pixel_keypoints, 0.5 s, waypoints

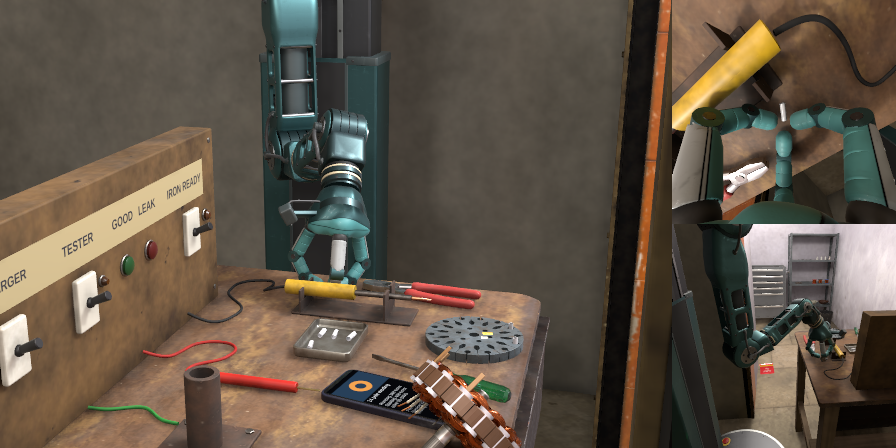R -12 102 1394, -13 97 18, -12 -20 97, 16, tips 0 -17 136, 14 8 137, -13 8 136. Camera 494, 0 -96 -28

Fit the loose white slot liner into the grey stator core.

R502484501492606504490599497t500506500i494496500m503498500
